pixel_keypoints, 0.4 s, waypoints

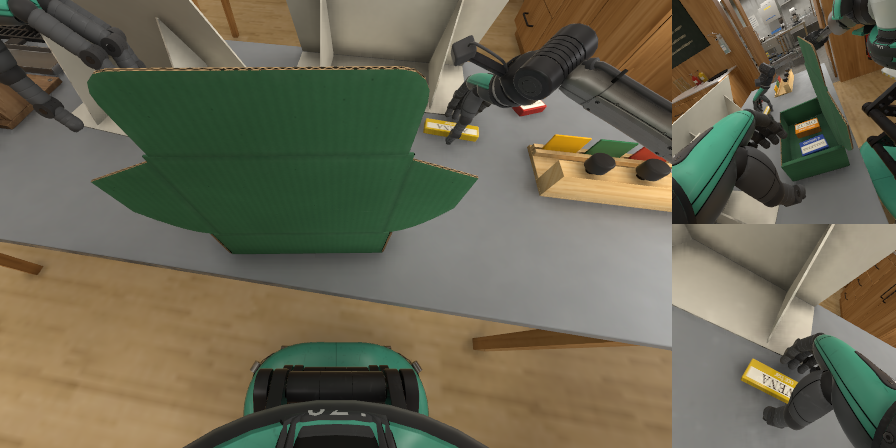R 241 -207 529, -17 42 89, 24 -86 45, 62, tips 15 8 125, 21 85 125, 4 86 126, -12 86 122, -27 88 109. L -257 -128 275, 31 60 74, -95 28 17, 67, tips 15 -6 124, 21 -88 125, 4 -87 125, -12 -88 122, -27 -90 109. Base. Head 0 47. Camera 395, 0 -46 -89

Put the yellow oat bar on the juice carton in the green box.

R654271507612371509614335503t500502500i500497500m500497500r500497500l500497500 L119116500t500501500i500500500m500500500r500500500l500500500 B500500500 E501500
